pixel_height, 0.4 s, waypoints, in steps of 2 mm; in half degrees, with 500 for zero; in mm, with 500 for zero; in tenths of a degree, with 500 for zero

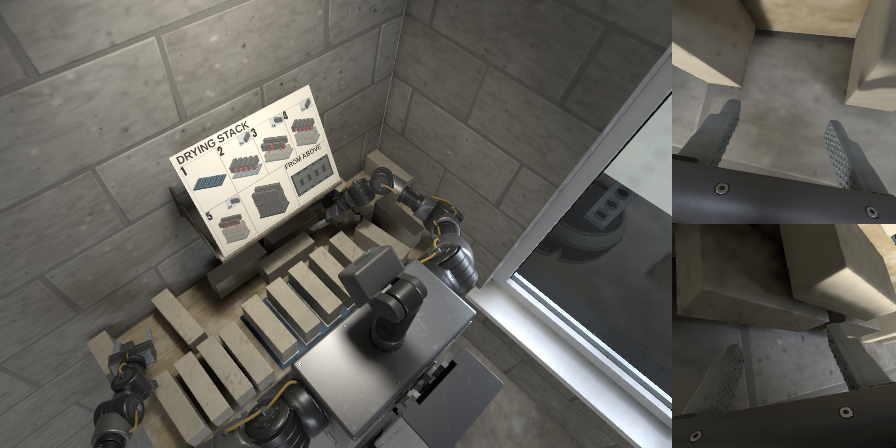R -15 1229 853, -76 64 -7, 10 1 -100, 73. L -519 1236 412, -36 54 76, -90 1 -43, 74. Base. Camera 2068, 5 83 56, 100 -5 0

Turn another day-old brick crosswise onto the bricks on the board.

R295234417497451509500 L104354414500467500500 B500500500
